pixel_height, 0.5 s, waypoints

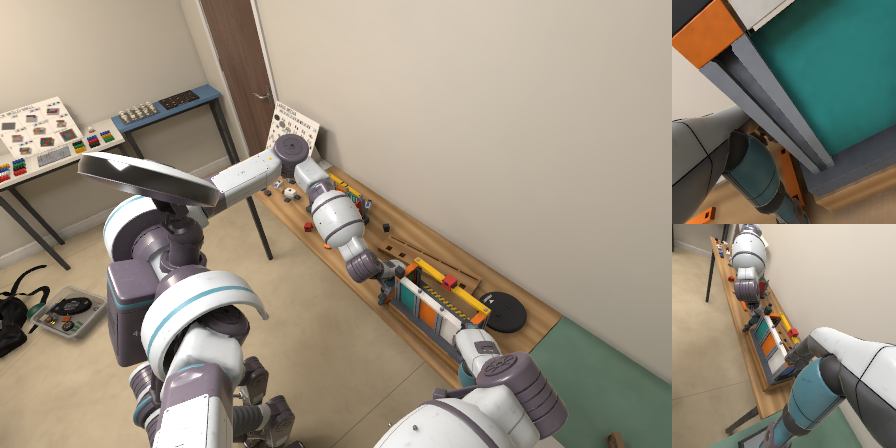R 183 722 296, 0 100 0, 13 0 99, 119, tips 21 -14 152, 30 130 154, 6 130 154. L 97 1037 741, 1 100 2, -75 2 -67, 78, tips 22 9 153, 22 -125 154, 8 -54 93. Camera 1065, -7 68 73, 99 11 0

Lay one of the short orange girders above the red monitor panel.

R465375344t500500500i500500500m500500500 L393290019500500500500t500501500m500500500
